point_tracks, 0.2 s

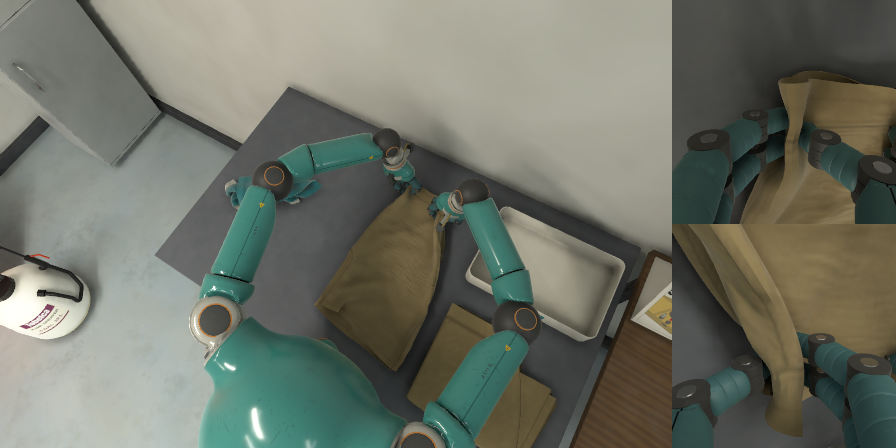R 297 -26 1215, -7 18 98, -85 -53 4, 1, tips 0 -11 144, 12 6 146, -12 7 147. L 209 -101 1253, 36 42 83, 77 37 -52, 1, tips 0 15 146, 12 -2 147, -12 -3 147. Base. Camera 1170, -10 -39 -92
0: (454.3, 204.0, 1.098)
1: (443.0, 215.6, 1.215)
2: (436.7, 211.7, 1.216)
3: (0.000, -0.011, 0.144)
4: (0.012, 0.006, 0.146)
5: (-0.012, 0.007, 0.147)
10: (396.8, 166.6, 1.153)
11: (409.8, 189.6, 1.247)
12: (403.8, 187.3, 1.258)
13: (0.000, 0.015, 0.146)
14: (0.012, -0.002, 0.147)
15: (-0.012, -0.003, 0.147)
base: (0.000, 0.000, 0.000)

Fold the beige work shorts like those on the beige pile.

0: (454.6, 203.9, 1.078)
1: (443.4, 214.3, 1.196)
2: (437.2, 210.5, 1.197)
3: (0.000, 0.015, 0.128)
4: (0.012, -0.017, 0.133)
5: (-0.012, -0.016, 0.133)
10: (394.7, 165.7, 1.135)
11: (408.7, 188.1, 1.230)
12: (402.7, 185.8, 1.240)
13: (0.000, -0.018, 0.127)
14: (0.012, 0.022, 0.133)
15: (-0.012, 0.019, 0.133)
